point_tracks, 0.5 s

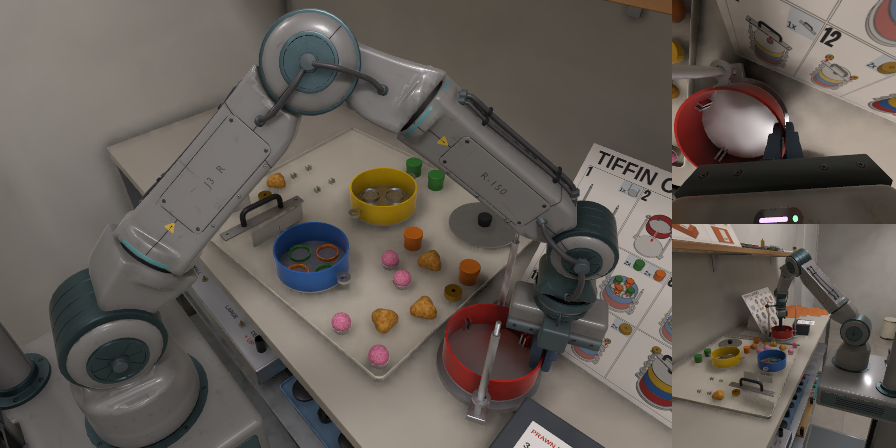R 286 189 709, 5 77 64, 92 21 -33, 5. Base. Camera 668, -5 -76 -64
0: (559.3, 301.1, 0.632)
1: (530.3, 355.8, 0.713)
2: (549.1, 361.1, 0.705)
base: (0.000, 0.000, 0.000)

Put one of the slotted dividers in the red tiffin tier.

0: (562.5, 290.9, 0.619)
1: (528.6, 346.6, 0.702)
2: (555.6, 354.1, 0.691)
